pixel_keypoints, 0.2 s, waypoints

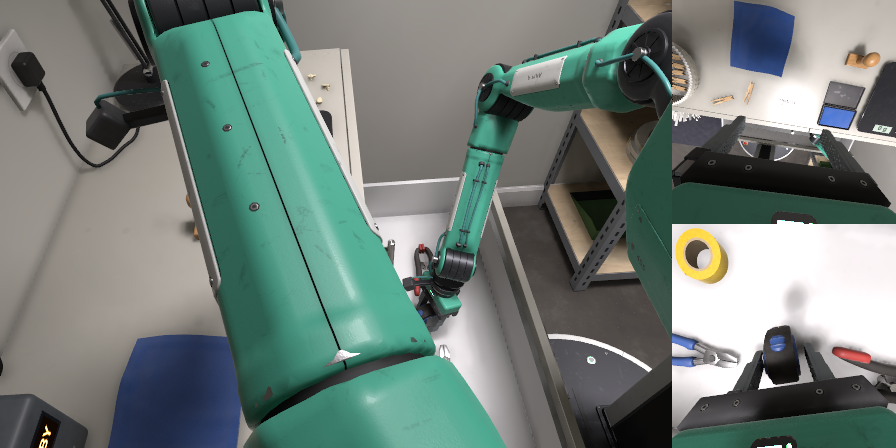R 230 230 1195, -15 68 71, -35 -71 61, 58. L -72 -2 468, 6 63 78, -4 -78 63, 110. Camera 1117, -6 -63 -78

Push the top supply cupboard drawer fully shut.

R605591496597654496583615496 L400353499430426500423579500
